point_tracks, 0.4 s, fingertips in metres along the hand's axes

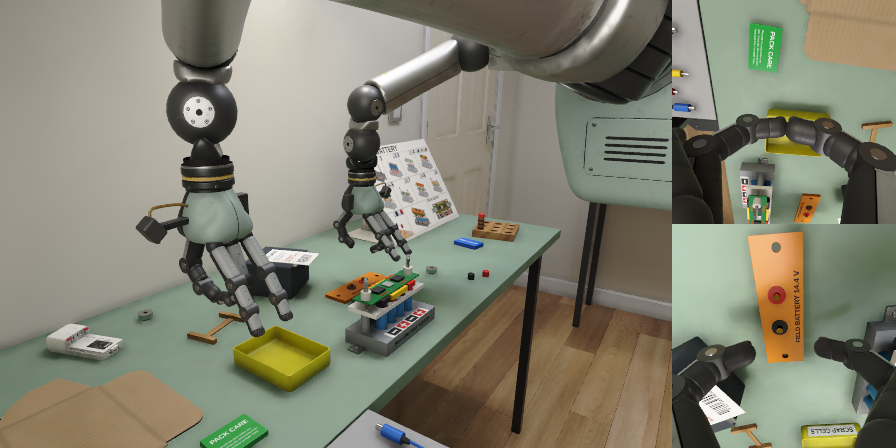R 57 56 1036, 2 96 27, 78 16 -61, 44, tips 0 -31 130, 23 102 130, 0 31 132, -23 102 129. L -146 98 587, 2 96 26, -80 -15 58, 0, tips 0 10 128, 23 -91 138, 0 -4 130, -23 -91 138. Base. Camera 428, -1 -96 -27
0: (360.8, 195.2, 1.003)
1: (349.3, 245.5, 1.055)
2: (372.9, 251.1, 1.016)
3 thumb: (0.000, -0.031, 0.130)
4 index: (0.023, 0.102, 0.130)
5 middle: (0.000, 0.031, 0.132)
6 ring: (-0.023, 0.102, 0.129)
10: (210.2, 208.4, 0.555)
11: (213.3, 299.5, 0.593)
12: (223.7, 303.4, 0.581)
13 thumb: (0.000, 0.010, 0.128)
14 index: (0.023, -0.091, 0.138)
15 middle: (0.000, -0.004, 0.130)
16 ring: (-0.023, -0.091, 0.138)
base: (0.000, 0.000, 0.000)

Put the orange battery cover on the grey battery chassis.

0: (361.0, 217.7, 1.021)
1: (347.3, 265.3, 1.078)
2: (375.0, 272.9, 1.031)
3 thumb: (0.000, -0.038, 0.134)
4 index: (0.023, 0.102, 0.129)
5 middle: (0.000, 0.037, 0.137)
6 ring: (-0.023, 0.103, 0.129)
10: (210.0, 208.6, 0.555)
11: (213.1, 299.8, 0.592)
12: (223.5, 303.7, 0.581)
13 thumb: (0.000, 0.009, 0.128)
15 middle: (0.000, -0.002, 0.129)
